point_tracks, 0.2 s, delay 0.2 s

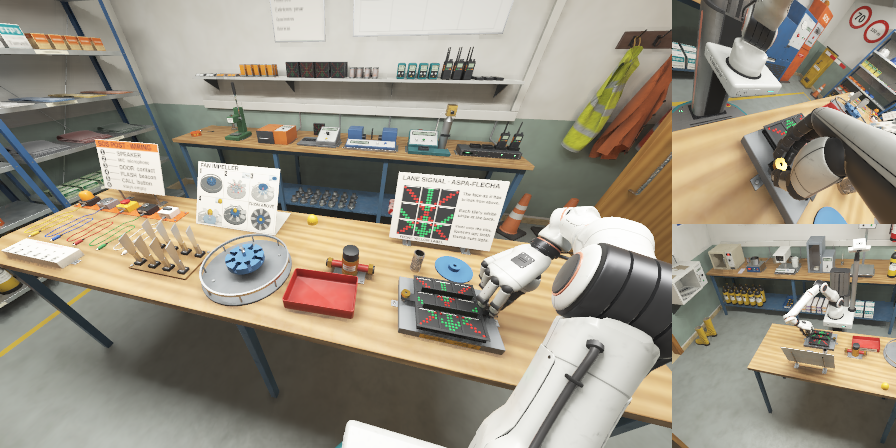R 465 241 653, -5 83 56, -96 12 -27, 16, tips 21 47 176, 34 85 179, 9 85 177, -14 61 79, -31 59 72. Base. Camera 656, 0 -81 -59
0: (515.2, 277.3, 0.586)
1: (499.3, 304.4, 0.658)
2: (489.8, 307.2, 0.648)
3: (0.021, 0.047, 0.176)
4: (0.034, 0.085, 0.179)
5: (0.009, 0.085, 0.177)
6: (-0.014, 0.061, 0.079)
7: (-0.031, 0.059, 0.072)
base: (0.000, 0.000, 0.000)

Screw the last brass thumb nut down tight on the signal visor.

0: (514.6, 276.1, 0.586)
1: (497.1, 301.0, 0.665)
2: (492.4, 309.1, 0.641)
3: (0.021, 0.044, 0.176)
4: (0.034, 0.089, 0.179)
5: (0.009, 0.088, 0.177)
6: (-0.015, 0.061, 0.080)
